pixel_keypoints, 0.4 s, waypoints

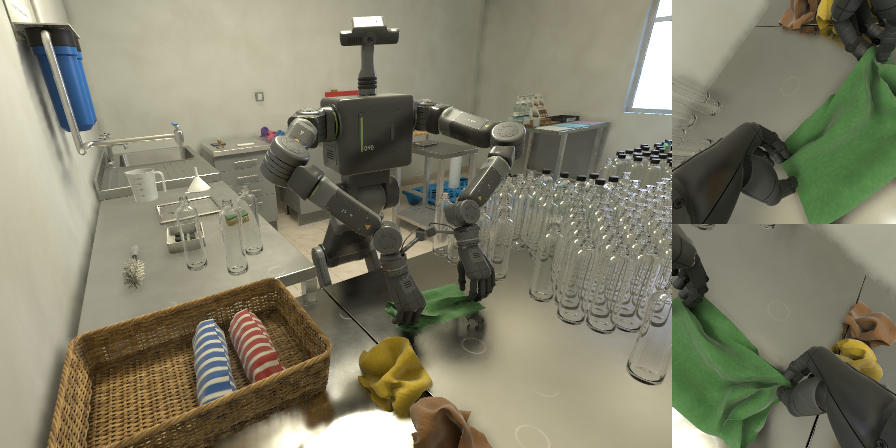R 177 233 916, -7 75 66, 55 58 -60, 0, tips 15 47 122, 19 57 126, 4 54 124, -13 50 122, -27 52 109. L 368 191 1004, 5 83 55, -24 -53 81, 27, tips 15 -26 124, 21 -68 125, 4 -68 125, -13 -68 122, -27 -70 109. Base. Camera 604, -4 -92 -38

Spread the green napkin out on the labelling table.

R577590500t504521489i500482492m500493497r500501500l500500500 L637551494624592498635612490t500504500i500496500m500496500r500495500l500495500 B500500500
